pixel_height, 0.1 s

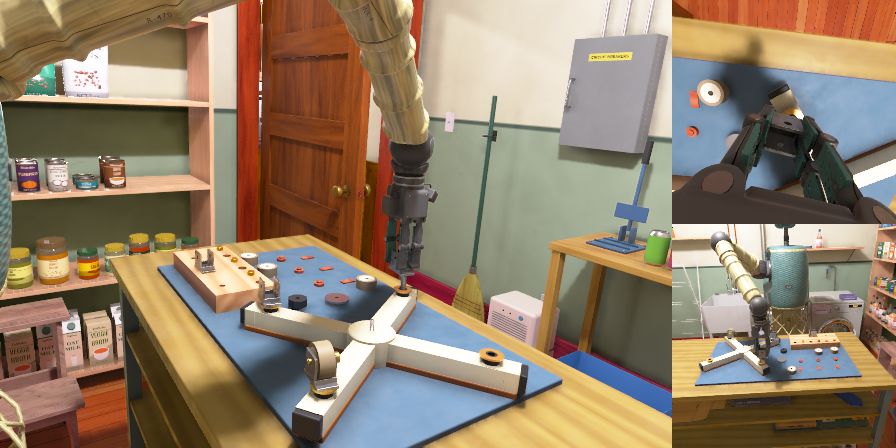R 154 314 981, 1 100 1, 38 0 -93, 35. Base. Camera 449, 1 25 97, 100 -5 0

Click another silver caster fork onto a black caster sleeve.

R401257131500500500465
